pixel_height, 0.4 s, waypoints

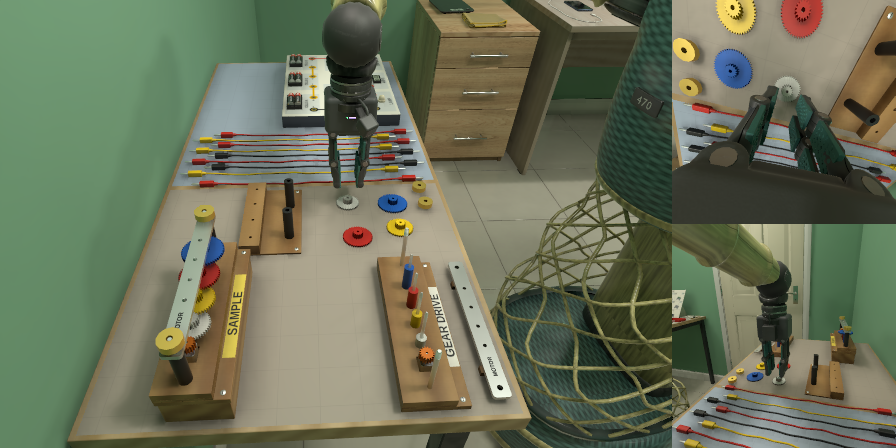R 24 440 656, 0 100 -1, -100 0 -5, 26. Camera 499, 0 65 76, 100 -1 0

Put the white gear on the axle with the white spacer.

R346187024
